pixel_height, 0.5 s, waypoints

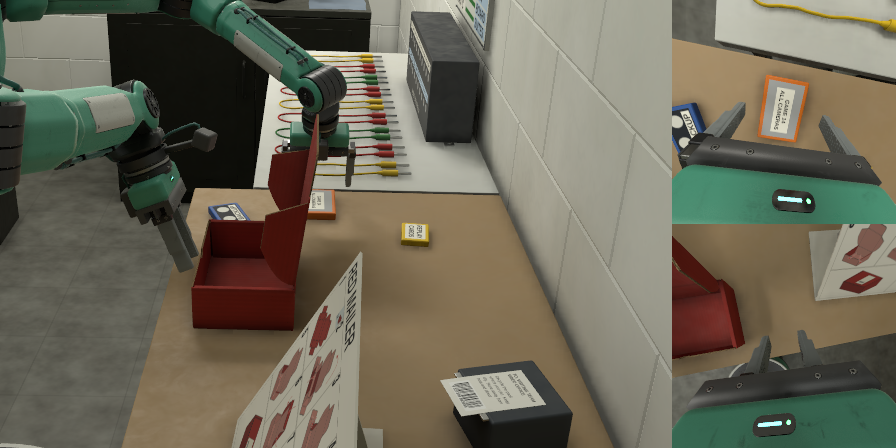R -181 589 1096, 38 92 -13, 1 -14 -99, 40. L -10 709 1659, -1 97 26, 100 0 3, 110. Base. Camera 773, 2 44 90, 100 -4 0

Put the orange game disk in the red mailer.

R185255184 L315198019500501500500 B500500500
